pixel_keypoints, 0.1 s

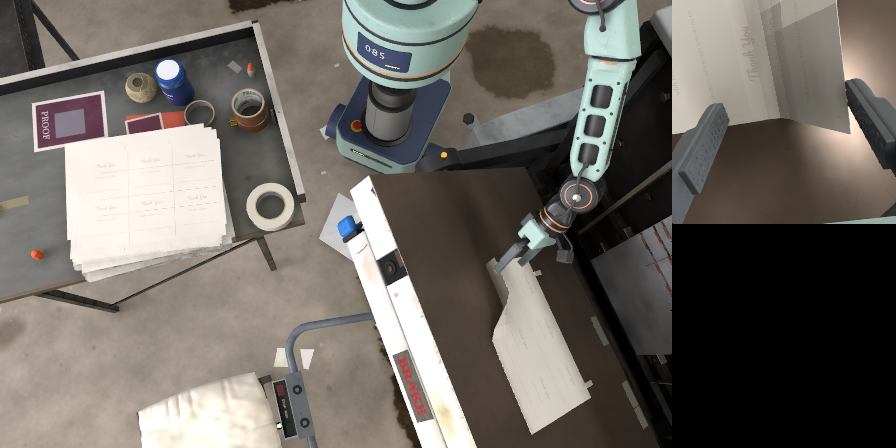R 390 88 1230, -40 67 62, -78 11 -62, 80. Camera 1381, 0 -28 -96

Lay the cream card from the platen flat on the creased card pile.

R707504495689551498660563504
